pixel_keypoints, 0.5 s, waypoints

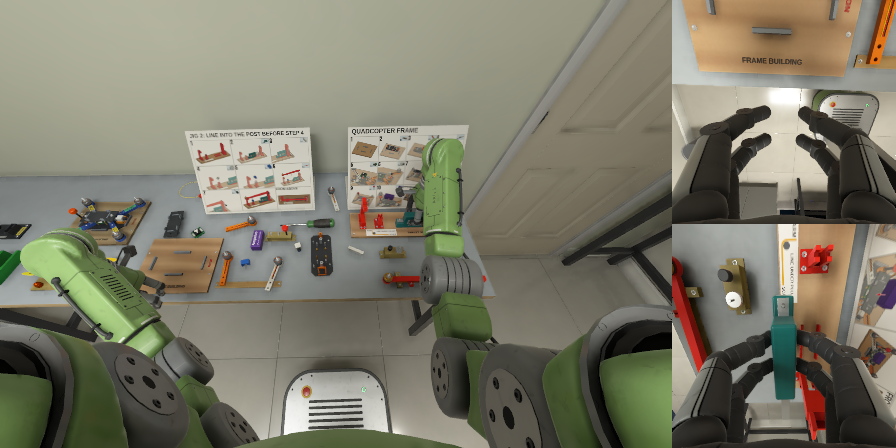R 263 -19 798, 1 60 80, -2 -80 60, 16, tips 18 -16 146, 18 16 146, -18 16 146, -18 -16 146. L -499 201 645, 0 59 81, 100 -2 2, 30, tips 18 23 147, 18 -23 147, -18 -23 147, -18 23 147. Base. Head -2 54. Camera 740, 0 -59 -81

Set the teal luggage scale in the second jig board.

R582446573574485571572479559t500531482i500457472m500457472r500543471 L281583500324611500303611500t500500500i500500500m500500500r500500500 B500500501
